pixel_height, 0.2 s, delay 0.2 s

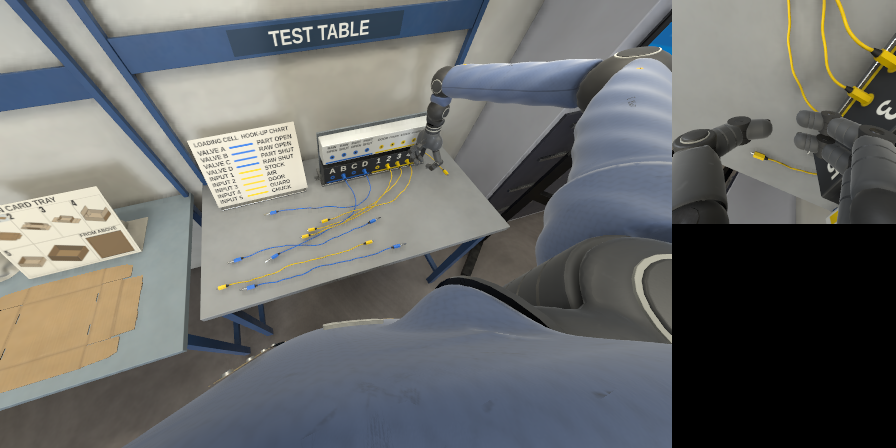R 405 740 794, 10 99 -5, -63 10 77, 26, tips 0 -25 159, 15 23 160, -15 24 160. Base. Head -17 57. Camera 840, 0 84 53, 100 0 0

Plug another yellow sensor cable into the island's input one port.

R430162098503566502499t500500500i500500500m500500500 B500500500 E501500
